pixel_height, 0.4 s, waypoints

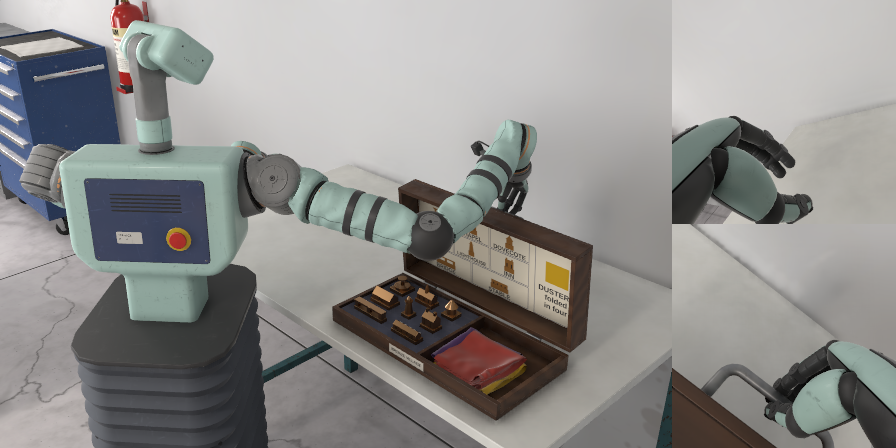R 344 699 1481, -35 94 -4, 73 29 62, 0, tips 13 35 103, 18 45 106, 3 41 104. L -147 750 1829, 40 87 29, -9 36 -93, 28, tips 12 -19 104, 18 -60 105, 3 -60 105. Base. Camera 953, -1 43 90, 100 3 0

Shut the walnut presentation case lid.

R490213269510500489500t503521490i497480490m501495497 L286179204500500500501t500500500m500500500 B500500500
